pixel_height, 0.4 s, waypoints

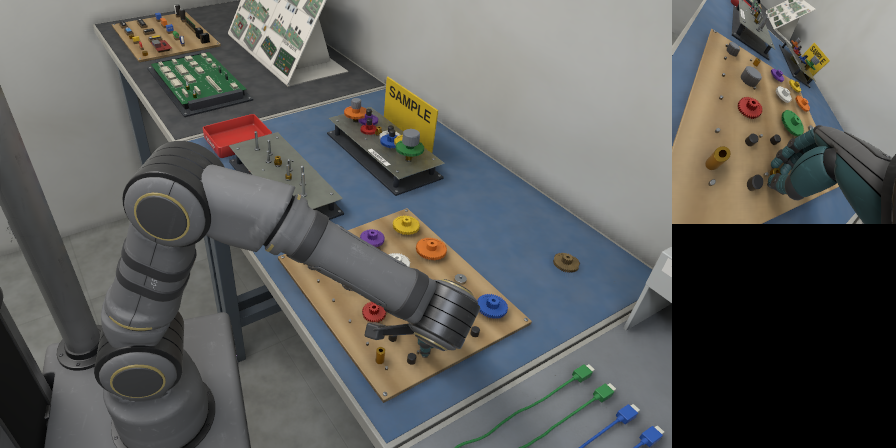R 140 657 517, 0 100 0, 26 0 97, 6, tips 13 30 104, 20 48 105, 5 49 105. Base. Camera 669, 1 64 77, 100 -1 0

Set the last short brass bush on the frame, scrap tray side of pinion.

R424331034500500500494t501508498i499497499m500497499 B500500500
